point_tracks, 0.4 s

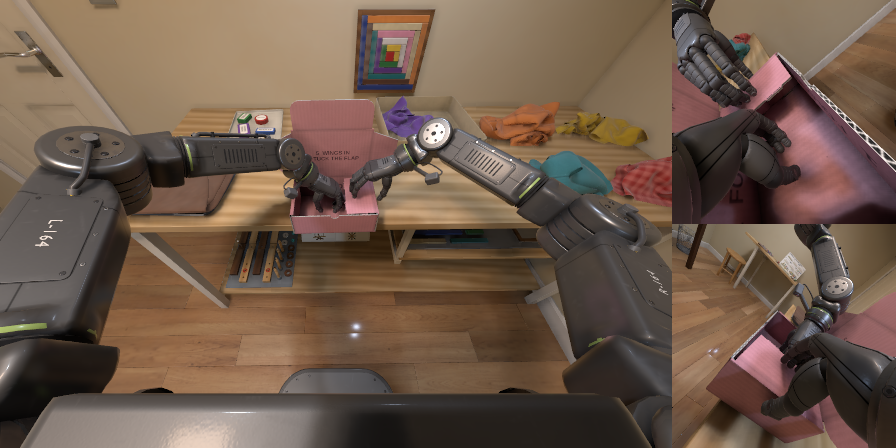R 83 -75 585, -21 60 77, -98 -11 -18, 56, tips 13 6 105, 17 73 106, 3 75 106, -10 74 103, -22 74 92. L -22 -43 637, -4 62 79, -99 7 -10, 26, tips 12 -20 104, 18 -58 106, 4 -58 106, -10 -59 102, -23 -61 91. Base. Head 0 52. Camera 1292, 0 -62 -79
0: (384.1, 156.1, 0.493)
1: (380.4, 196.3, 0.592)
2: (352.7, 192.5, 0.578)
3: (0.013, 0.006, 0.105)
4: (0.017, 0.073, 0.106)
5: (0.003, 0.075, 0.106)
6: (-0.010, 0.074, 0.103)
7: (-0.022, 0.074, 0.092)
10: (327.8, 174.9, 0.543)
11: (319.1, 208.5, 0.635)
12: (335.2, 207.6, 0.640)
13: (0.012, -0.020, 0.104)
14: (0.018, -0.058, 0.106)
15: (0.004, -0.058, 0.106)
16: (-0.010, -0.059, 0.102)
17: (-0.023, -0.061, 0.091)
base: (0.000, 0.000, 0.000)
head: (0.000, 0.907)

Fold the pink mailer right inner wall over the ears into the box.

0: (380.9, 161.7, 0.506)
1: (378.1, 199.7, 0.604)
2: (354.3, 197.9, 0.593)
3: (0.013, 0.010, 0.105)
4: (0.018, 0.067, 0.106)
5: (0.003, 0.068, 0.106)
6: (-0.011, 0.067, 0.103)
7: (-0.024, 0.071, 0.092)
10: (328.2, 177.0, 0.548)
11: (318.5, 210.1, 0.640)
12: (335.6, 209.2, 0.645)
14: (0.018, -0.064, 0.106)
15: (0.004, -0.058, 0.105)
